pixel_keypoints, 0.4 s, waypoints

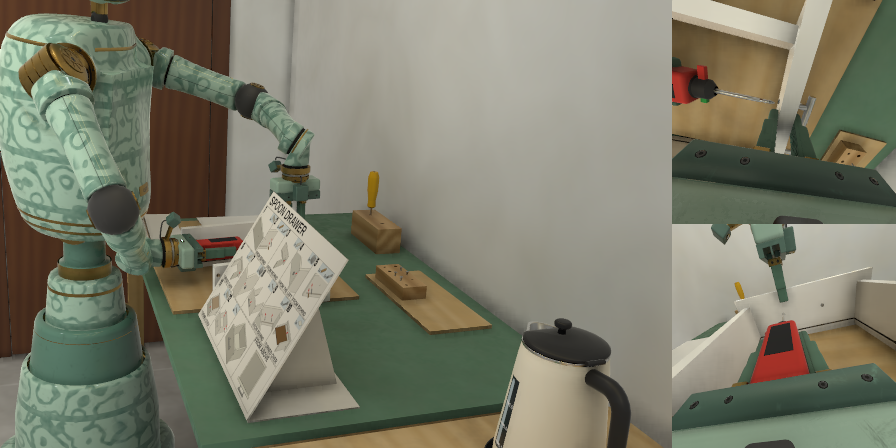R -252 55 1746, 90 -6 43, 43 28 -86, 42. L -100 8 1798, -4 95 30, 90 -9 42, 18. Base. Camera 644, 7 -96 -28

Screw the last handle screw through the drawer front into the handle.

R285547464336531463342543467 L459431499461504497453505501 B500500500
